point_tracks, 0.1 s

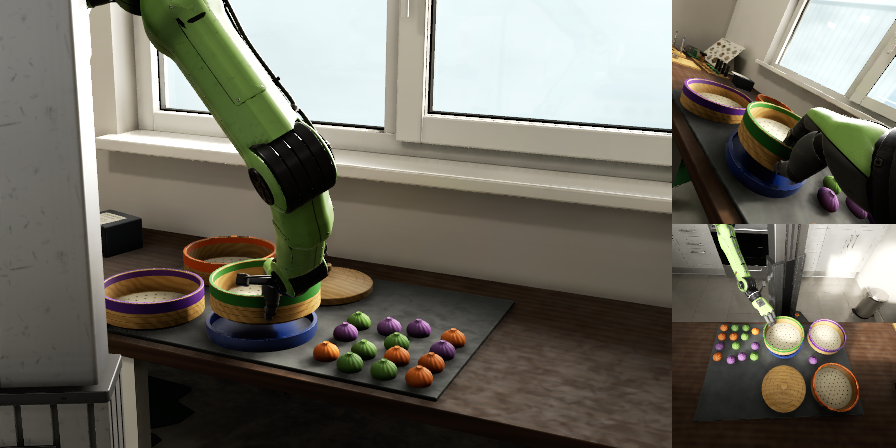R -115 146 1599, -19 76 62, -7 -64 76, 2, tips 16 37 124, 21 53 126, 4 54 125, -13 60 121. Camera 668, 1 -96 -28
0: (279.1, 256.7, 1.524)
1: (268.3, 312.9, 1.590)
2: (268.2, 303.7, 1.607)
3: (0.016, 0.037, 0.124)
4: (0.021, 0.053, 0.126)
5: (0.004, 0.054, 0.125)
6: (-0.013, 0.060, 0.121)

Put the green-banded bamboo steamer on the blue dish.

0: (274.9, 256.6, 1.527)
1: (263.8, 312.7, 1.593)
2: (264.1, 304.5, 1.608)
3: (0.017, 0.049, 0.120)
4: (0.020, 0.043, 0.122)
5: (0.004, 0.051, 0.124)
6: (-0.013, 0.059, 0.121)
